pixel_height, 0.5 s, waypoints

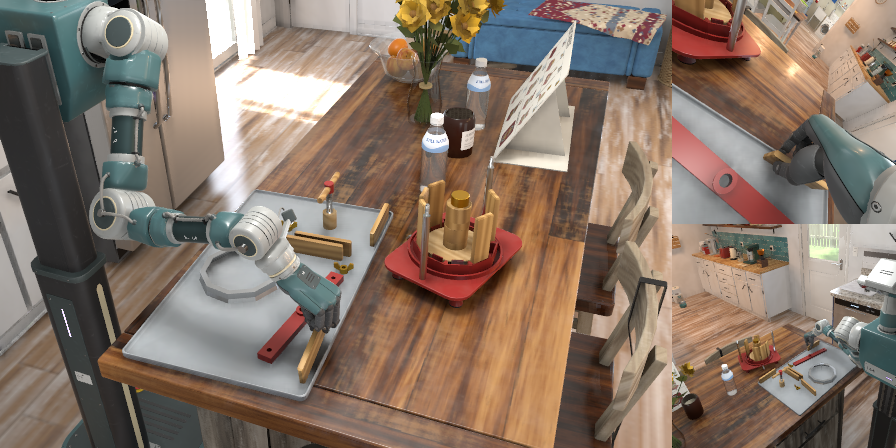R -42 859 940, 0 100 1, 95 0 -32, 0, tips 15 35 125, 16 56 126, 7 44 71, -10 40 64, -22 39 58. Base. Camera 904, -1 56 83, 100 2 0

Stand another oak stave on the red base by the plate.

R319302099472500509499t500504499i500495499m500500499l500500500 B500500500
